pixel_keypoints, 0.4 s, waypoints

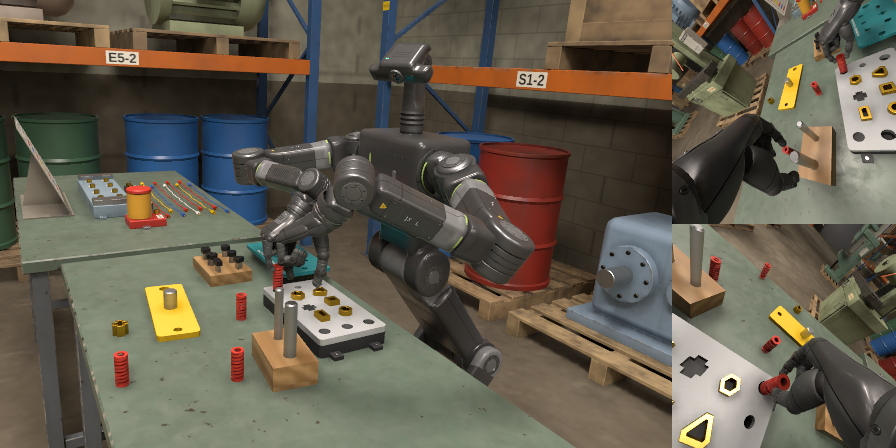R -144 105 1374, -5 96 27, -86 9 -50, 10, tips 15 29 124, 15 62 126, 7 45 63, -10 42 56, -22 42 51. L -61 97 1028, -5 96 27, 86 18 -48, 26, tips 15 -18 125, 15 -75 125, 7 -43 74, -10 -40 66, -22 -39 59. Base. Camera 589, 5 -96 -27

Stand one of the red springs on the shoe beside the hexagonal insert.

R443497500445565498438567502t501515496i502485495m500500500r500500500l501499501 L469483500476580501457573499t500500500i500501500m500500500r500500499l500500499 B500500500
